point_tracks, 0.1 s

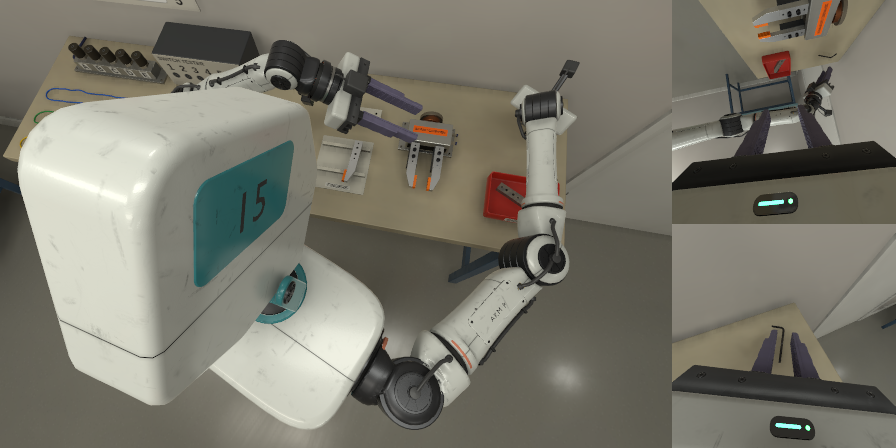R 537 -292 845, 53 -27 80, 71 65 -26, 26. L 148 -199 641, 91 27 33, 21 -95 21, 51. Base. Camera 846, -7 -29 -95
0: (542.0, 109.1, 0.749)
1: (535.6, 104.6, 0.851)
2: (551.1, 114.6, 0.839)
10: (356.5, 97.1, 0.601)
11: (413.6, 105.3, 0.648)
12: (407.8, 137.8, 0.633)
base: (0.000, 0.000, 0.000)

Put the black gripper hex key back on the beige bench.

0: (545.7, 102.3, 0.703)
1: (531.8, 94.4, 0.810)
2: (561.9, 113.6, 0.789)
10: (356.4, 97.1, 0.601)
11: (413.5, 105.4, 0.648)
12: (407.7, 137.8, 0.633)
